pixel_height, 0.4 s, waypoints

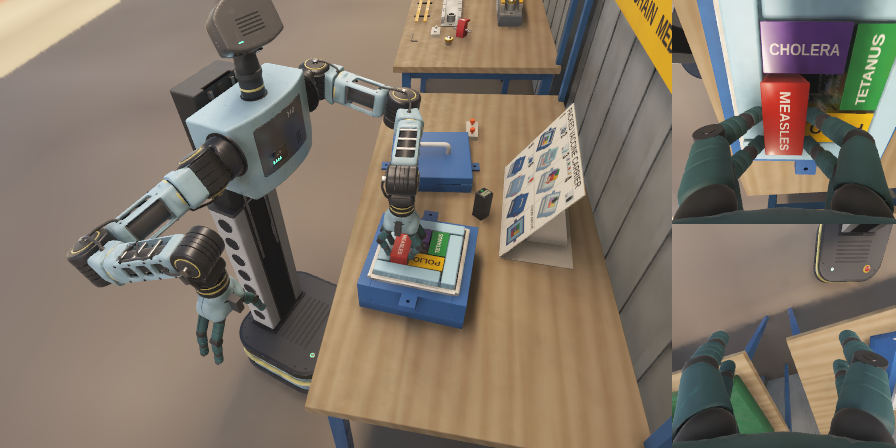R -273 729 474, 0 100 0, 51 0 86, 112, tips 19 -66 131, 19 66 131, -19 66 131, -19 -66 131. L 85 839 753, 0 100 0, 95 0 -32, 38, tips 19 28 131, 19 -27 131, -19 -27 131, -19 27 131. Base. Camera 991, -7 70 71, 100 10 0

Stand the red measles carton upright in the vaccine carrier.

R232326262 L400249144500500500485t500493499i500514496m500514496r500485496 B500500500
